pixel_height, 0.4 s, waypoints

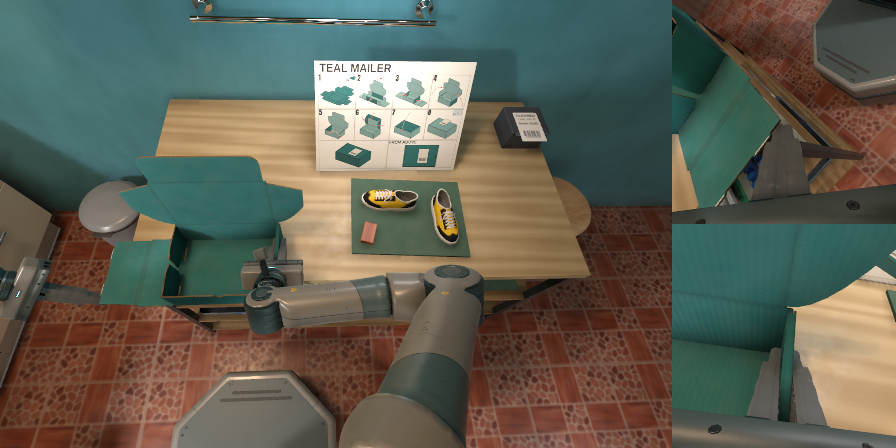R -110 792 344, -3 62 79, 100 -1 4, 9. L -537 833 208, 70 71 3, -48 50 -72, 0. Base. Camera 830, 4 89 45, 100 -4 0

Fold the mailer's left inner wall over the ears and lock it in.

R278243038500500501491 L096289071511512501501 B500501500
